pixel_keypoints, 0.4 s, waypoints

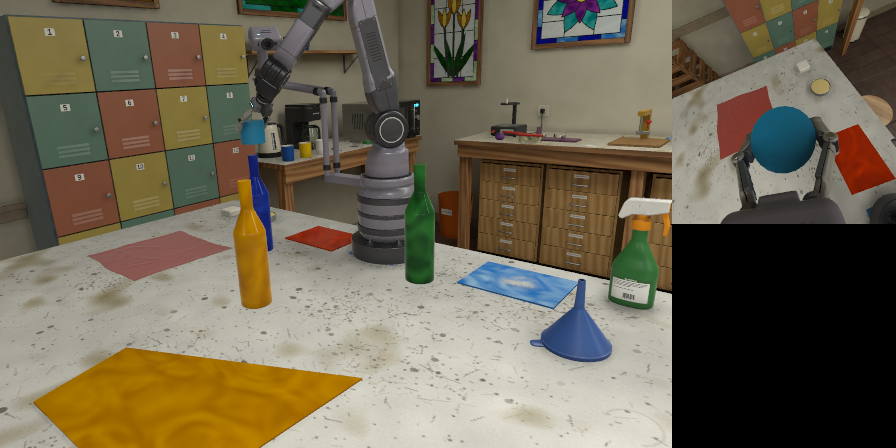R -231 -266 1324, -43 49 76, 78 -22 58, 64. Camera 481, -5 -96 -29

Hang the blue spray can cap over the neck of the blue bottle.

R427313513401360514425355510
